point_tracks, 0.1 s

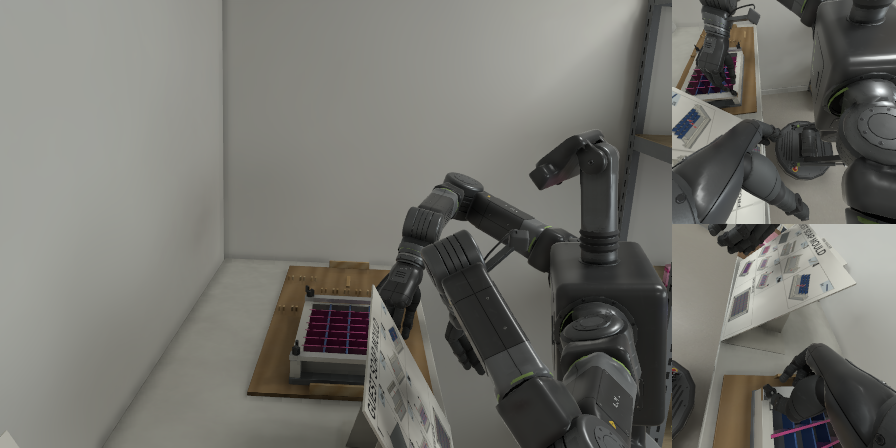R 125 217 1322, -3 97 26, -53 20 -82, 10, tips 15 29 125, 15 65 125, 7 44 74, -10 40 66, -21 39 59. L 259 214 1027, 52 86 2, 11 -4 -99, 96, tips 15 12 123, 21 -106 124, 4 -106 125, -13 -107 122, -28 -104 102. Base. Camera 659, 4 -97 -25
0: (403.2, 276.6, 1.291)
1: (403.3, 332.6, 1.335)
2: (396.2, 337.9, 1.310)
3: (0.015, 0.029, 0.125)
4: (0.015, 0.065, 0.125)
5: (0.007, 0.044, 0.074)
6: (-0.010, 0.040, 0.066)
7: (-0.021, 0.039, 0.059)
10: (466.3, 297.3, 1.024)
11: (522.0, 372.2, 0.970)
12: (493.9, 359.4, 1.085)
13: (0.015, 0.012, 0.123)
14: (0.021, -0.106, 0.124)
15: (0.004, -0.106, 0.125)
16: (-0.013, -0.107, 0.122)
17: (-0.028, -0.104, 0.102)
base: (0.000, 0.000, 0.000)

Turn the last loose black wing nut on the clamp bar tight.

0: (403.3, 277.2, 1.292)
1: (399.8, 332.8, 1.337)
2: (399.3, 339.1, 1.308)
3: (0.016, 0.029, 0.125)
4: (0.015, 0.064, 0.125)
5: (0.006, 0.044, 0.074)
6: (-0.010, 0.040, 0.065)
10: (466.2, 297.5, 1.024)
11: (522.0, 372.5, 0.969)
12: (493.8, 359.7, 1.084)
